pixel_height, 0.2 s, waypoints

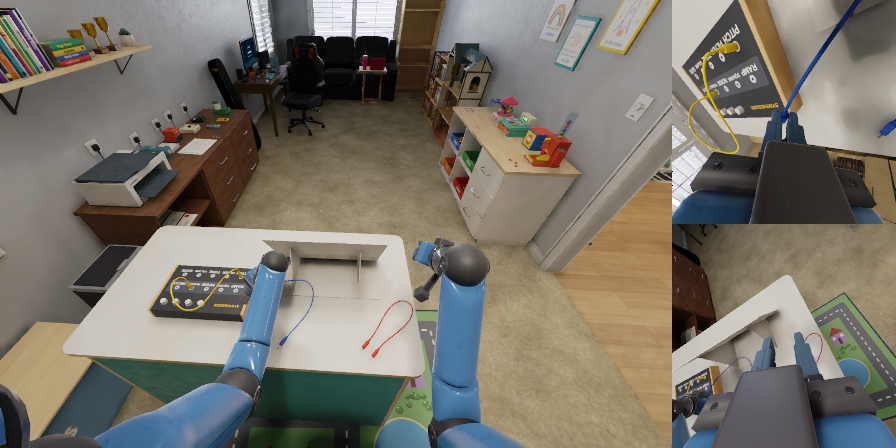R 233 523 450, 2 71 71, 92 27 -29, 30. L -285 768 482, -50 86 7, 68 45 -58, 11. Base. Camera 887, 0 67 74, 100 0 0

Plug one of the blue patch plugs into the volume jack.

R423255364 L243290131514488497490 B500500500
